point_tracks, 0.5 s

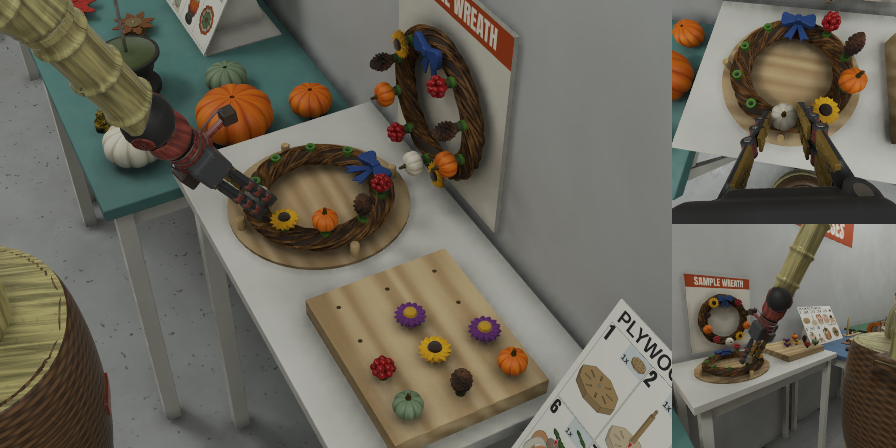R -140 -50 1665, 49 36 79, 58 54 -61, 41. Base. Camera 1151, -3 -72 -69
0: (209.8, 164.2, 1.570)
1: (242.2, 184.0, 1.683)
2: (261.5, 202.9, 1.646)
base: (0.000, 0.000, 0.000)

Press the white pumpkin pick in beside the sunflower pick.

0: (209.9, 164.5, 1.570)
1: (240.4, 182.5, 1.688)
2: (263.6, 205.1, 1.643)
